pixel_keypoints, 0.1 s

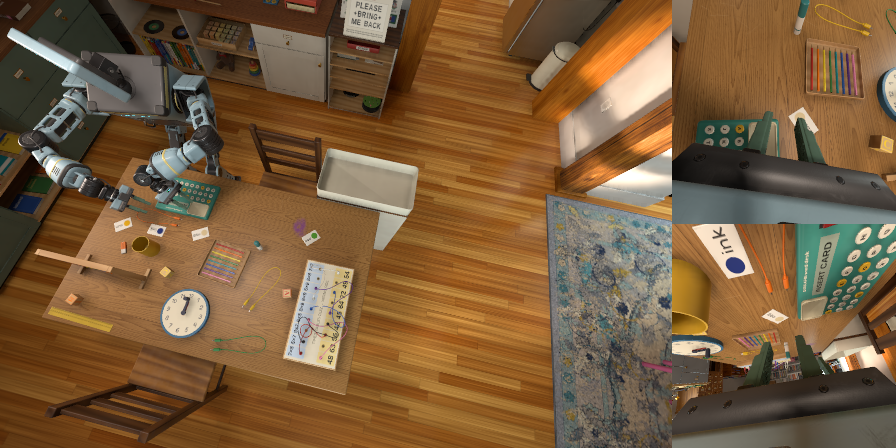R -895 -78 1321, 67 37 64, 19 -92 34, 32. L -701 -94 1325, 52 53 67, -43 84 -33, 32. Base. Camera 1417, 4 -34 -94

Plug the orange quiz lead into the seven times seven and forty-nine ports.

R294469533319492531324478531 L335454520356480523361465523 B500500500
